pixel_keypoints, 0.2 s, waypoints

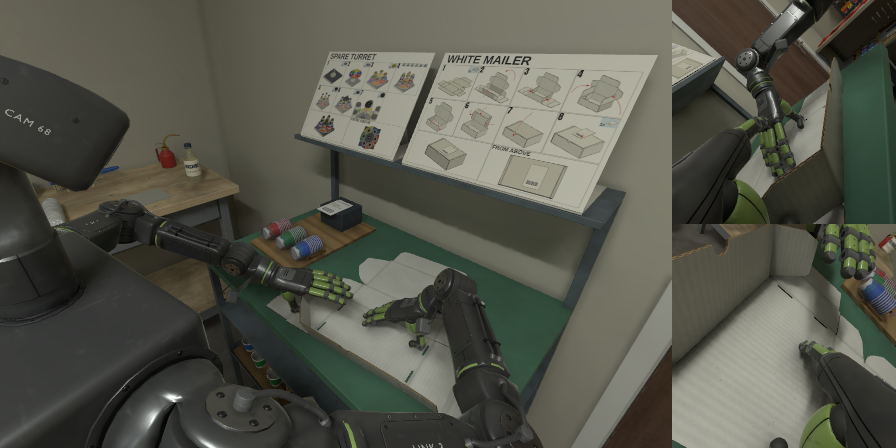R 154 281 783, 7 88 46, -80 -23 56, 96, tips 16 19 106, 26 140 100, 1 153 101, -17 145 97, -37 122 87. L -50 212 806, 48 77 43, -85 28 45, 96, tips 16 -17 107, 26 -140 100, 4 -150 106, -17 -142 101, -37 -121 87. Base. Camera 1501, -1 -88 -48

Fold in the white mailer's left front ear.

R562628512584701508542673504t501499501i501499501m503490510r500501498l500500500 L458571507466629504504619499t500499500r500500501 B500500500
